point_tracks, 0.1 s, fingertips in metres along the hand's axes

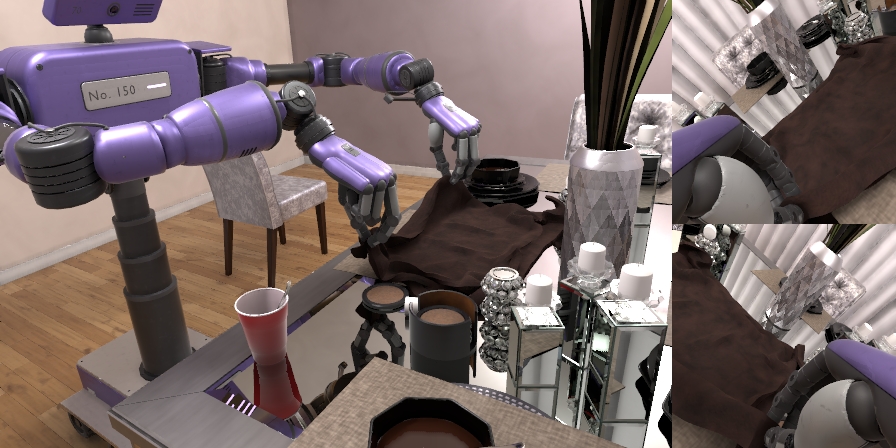R 77 23 1131, 8 93 37, 91 8 -40, 0, tips 30 71 215, 41 99 219, 11 96 218, -18 75 98, -39 73 89. L 359 -151 1514, 9 92 37, -67 -22 71, 4, tips 30 -69 215, 41 -100 218, 11 -98 217, -18 -75 98, -39 -73 89. Camera 568, -8 -93 -37
0: (365.4, 183.4, 1.087)
1: (364.2, 232.6, 1.135)
2: (372.5, 233.3, 1.127)
3 thumb: (0.030, 0.071, 0.215)
4 index: (0.041, 0.099, 0.219)
5 middle: (0.011, 0.096, 0.218)
6 ring: (-0.018, 0.075, 0.098)
7 little: (-0.039, 0.073, 0.089)
10: (450.8, 136.0, 1.470)
11: (447.5, 173.7, 1.522)
12: (453.9, 174.9, 1.506)
13 thumb: (0.030, -0.069, 0.215)
14 index: (0.041, -0.100, 0.218)
15 middle: (0.011, -0.098, 0.217)
16 ring: (-0.018, -0.075, 0.098)
17 little: (-0.039, -0.073, 0.089)

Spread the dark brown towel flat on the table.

0: (365.4, 183.4, 1.087)
1: (364.3, 232.6, 1.135)
2: (372.4, 233.3, 1.127)
3 thumb: (0.029, 0.092, 0.207)
4 index: (0.039, 0.087, 0.215)
5 middle: (0.010, 0.085, 0.213)
6 ring: (-0.017, 0.075, 0.098)
7 little: (-0.037, 0.072, 0.090)
10: (450.8, 136.0, 1.470)
11: (448.0, 173.8, 1.521)
12: (453.4, 174.8, 1.507)
13 thumb: (0.029, -0.089, 0.208)
14 index: (0.039, -0.088, 0.214)
15 middle: (0.010, -0.089, 0.213)
16 ring: (-0.017, -0.075, 0.098)
17 little: (-0.037, -0.072, 0.090)
